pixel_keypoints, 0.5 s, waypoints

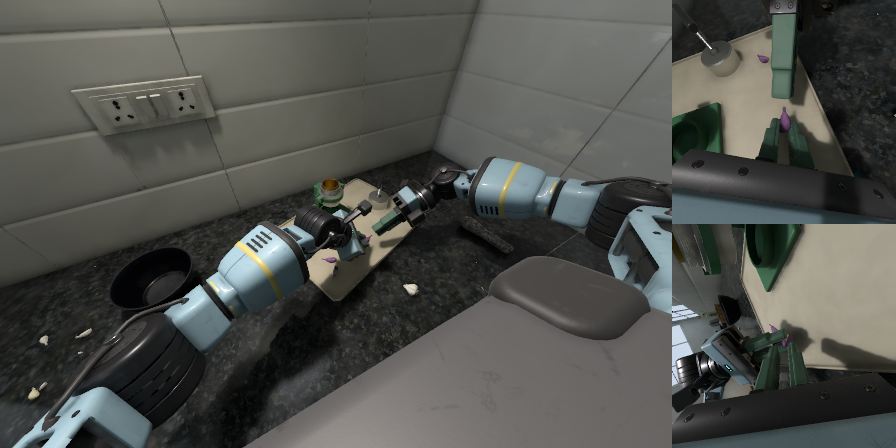R 115 14 621, -79 58 20, 50 43 75, 13. L 72 47 626, 52 20 83, 32 85 -41, 13. Base. Head -27 45. Camera 515, 0 -71 -71

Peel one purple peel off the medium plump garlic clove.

R580467500 L504514501528529506524519498
